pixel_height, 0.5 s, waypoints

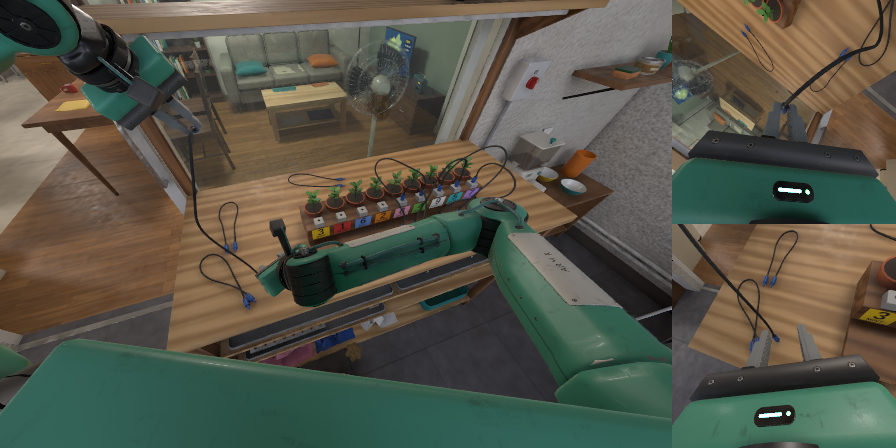R -152 471 282, -54 66 52, 70 1 71, 40. L -266 189 402, 11 83 55, -75 43 -51, 11. Base. Head 6 49. Camera 598, 0 76 65, 100 0 0

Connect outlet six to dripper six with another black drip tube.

R269269105493497492500 L188124409500500500489 B500500500 E500500
